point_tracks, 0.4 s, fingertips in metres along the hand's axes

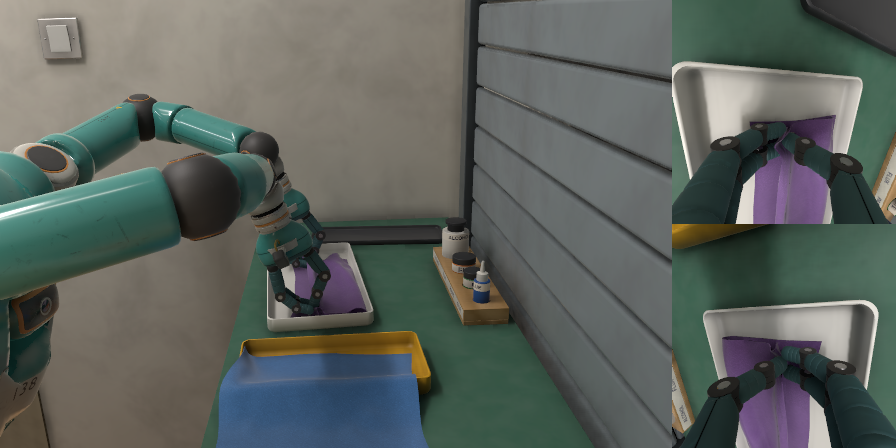R -42 131 1073, 37 87 32, -92 38 4, 0, tips 0 -5 143, 12 5 145, -12 6 145. L -55 69 1269, 37 87 33, 92 -38 -2, 0, tips 0 7 143, 12 -6 144, -12 -6 144. Base. Camera 477, -3 -95 -31
0: (280.9, 239.4, 1.035)
1: (315.1, 299.5, 1.073)
2: (304.0, 304.0, 1.074)
3 thumb: (0.000, -0.005, 0.143)
4 index: (0.012, 0.005, 0.145)
5 middle: (-0.012, 0.006, 0.145)
10: (282.9, 204.6, 1.230)
11: (311.9, 256.3, 1.269)
12: (302.5, 260.2, 1.269)
13 thumb: (0.000, 0.007, 0.143)
14 index: (0.012, -0.006, 0.144)
15 middle: (-0.012, -0.006, 0.144)
base: (0.000, 0.000, 0.000)

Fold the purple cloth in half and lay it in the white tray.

0: (274.7, 240.7, 1.035)
1: (309.0, 300.9, 1.073)
2: (297.8, 305.3, 1.073)
3 thumb: (0.000, 0.004, 0.139)
4 index: (0.012, -0.002, 0.141)
5 middle: (-0.012, -0.003, 0.141)
10: (273.6, 206.1, 1.229)
11: (302.4, 257.9, 1.268)
12: (293.0, 261.8, 1.269)
13 thumb: (0.000, -0.002, 0.139)
14 index: (0.012, 0.001, 0.141)
15 middle: (-0.012, 0.001, 0.142)
